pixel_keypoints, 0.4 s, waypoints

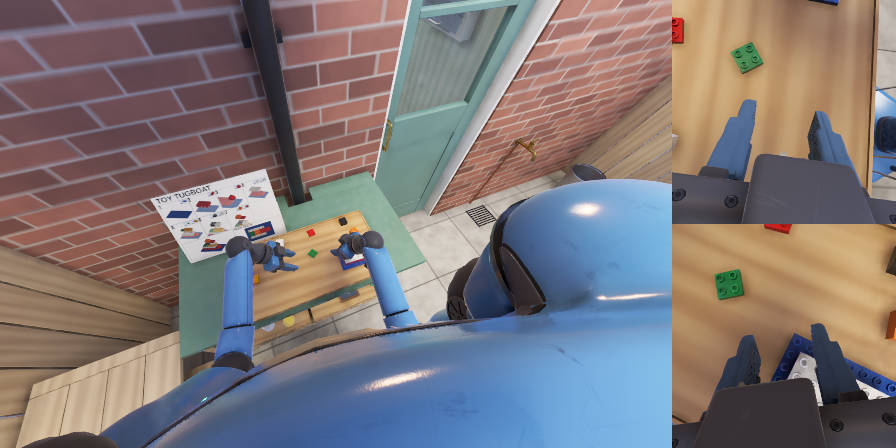R 10 94 898, -46 16 87, 59 -68 43, 47. L -163 139 838, 56 30 78, 29 80 -52, 48. Base. Camera 898, 0 -54 -84

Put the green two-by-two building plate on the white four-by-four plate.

R493535509474546507485528507 L393558477424579479421554480 B500500500
